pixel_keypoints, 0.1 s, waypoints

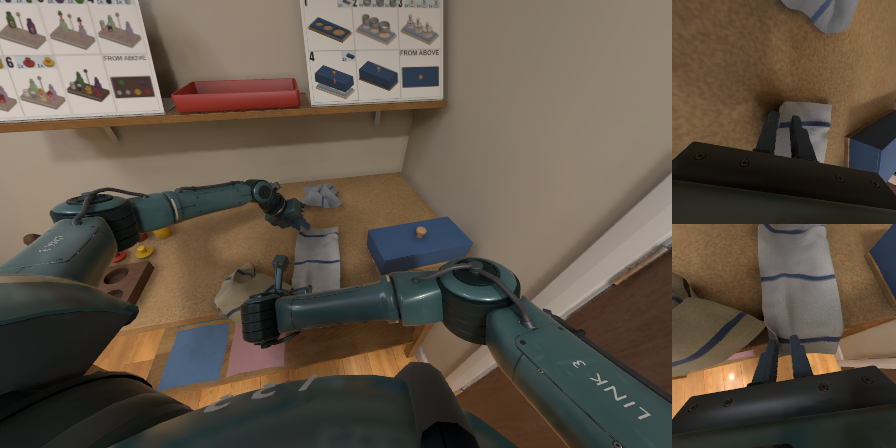R -92 179 551, 10 17 98, 96 -27 -6, 18. L -110 9 747, 47 45 76, 88 -23 -41, 18. Base. Head 19 41. Camera 576, 0 -75 -66

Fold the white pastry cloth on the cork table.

R441625466450613474467605473 L438471482468497481457502487 B500500500 E496500
